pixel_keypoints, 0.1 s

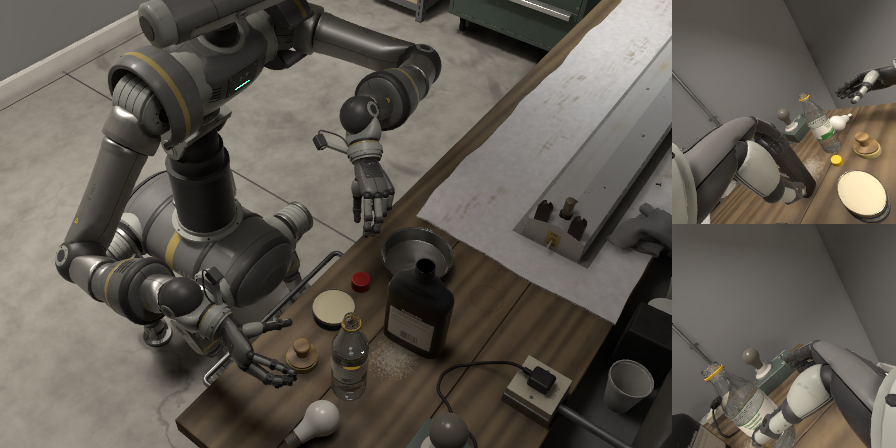R -78 204 1120, 96 9 26, 11 73 -67, 81, tips 13 -10 103, 18 89 104, 3 90 105, -11 90 102, -24 88 86. L 50 0 1242, -8 91 40, -34 -40 85, 48, tips 12 -9 104, 20 -70 105, 5 -69 105, -8 -34 56, -18 -33 50. Camera 1106, 1 -68 -73

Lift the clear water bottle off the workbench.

R384689509453653509459731510 L522447502516526503523548507t500495500i500503500m501501500r500500500l501500500
